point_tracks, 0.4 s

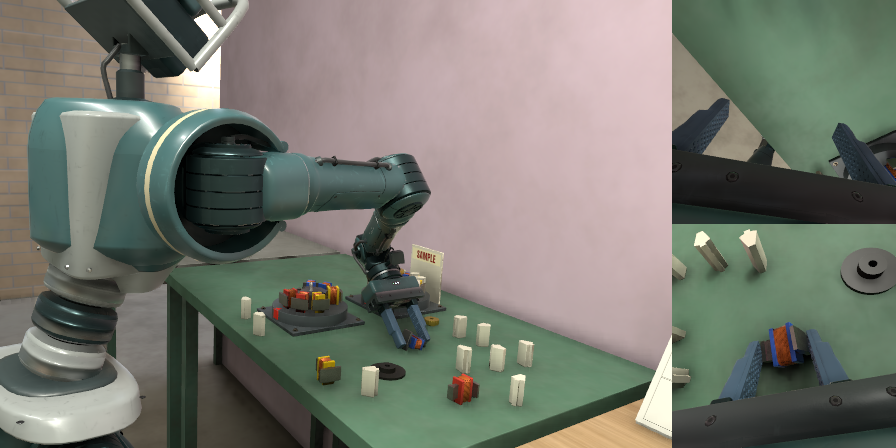R 143 216 1036, 33 81 -49, -86 5 -50, 47. L -264 28 1349, -5 99 15, 97 8 -24, 110. Base. Camera 1206, 5 -99 -16
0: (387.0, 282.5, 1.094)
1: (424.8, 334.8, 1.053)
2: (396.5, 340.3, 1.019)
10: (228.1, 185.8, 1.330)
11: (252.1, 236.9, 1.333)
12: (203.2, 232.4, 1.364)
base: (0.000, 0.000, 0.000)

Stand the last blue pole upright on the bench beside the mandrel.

0: (387.7, 271.1, 1.090)
1: (423.7, 323.5, 1.047)
2: (399.4, 327.9, 1.018)
